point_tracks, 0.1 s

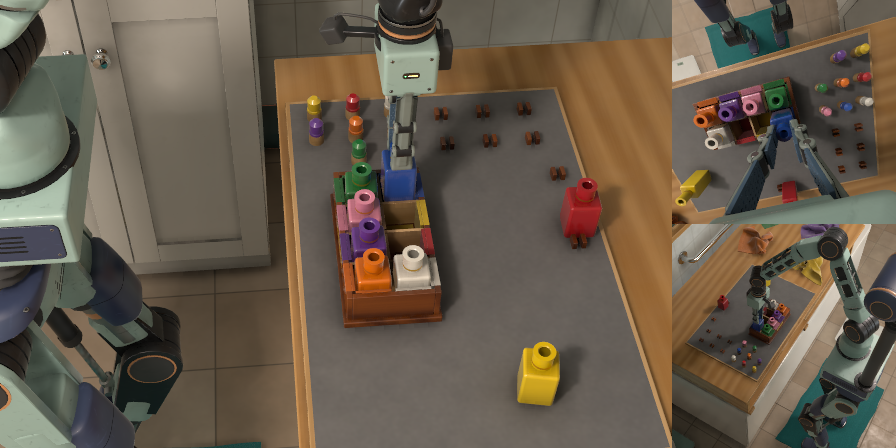R 78 -96 1276, 1 66 75, -9 -75 66, 23. Base. Camera 1037, 0 -65 -76
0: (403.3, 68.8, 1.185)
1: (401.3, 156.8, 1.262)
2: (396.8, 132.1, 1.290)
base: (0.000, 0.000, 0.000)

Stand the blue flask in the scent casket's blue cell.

0: (402.4, 82.2, 1.200)
1: (400.1, 165.5, 1.280)
2: (396.7, 146.3, 1.302)
